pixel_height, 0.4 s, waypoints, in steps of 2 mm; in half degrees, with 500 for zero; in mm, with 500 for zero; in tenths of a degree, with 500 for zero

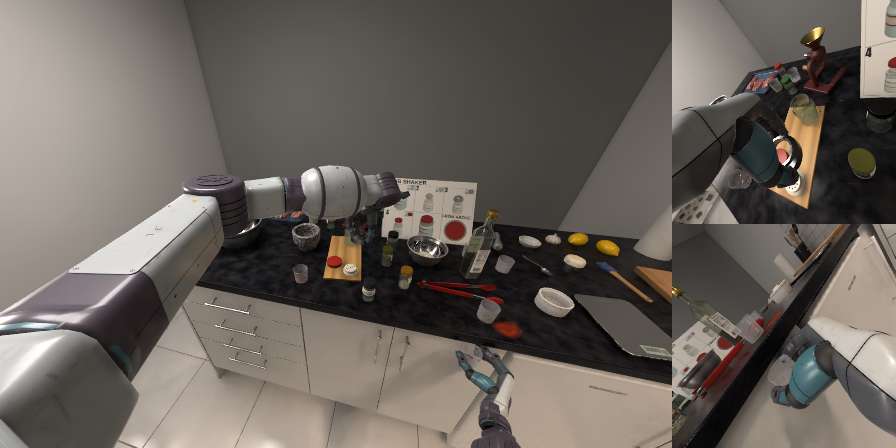R 423 709 392, -19 21 96, 98 0 20, 46, tips 21 24 153, 30 90 155, 6 91 155. L 99 478 729, -1 100 -2, 54 -1 -84, 61, tips 21 -15 153, 30 -95 155, 6 -98 155. Base. Camera 1555, 0 51 86, 100 0 0

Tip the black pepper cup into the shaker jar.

R470353423501500500496t500503500i500499500m500499500 L347239500502491500485t503464493i499522496m501515496
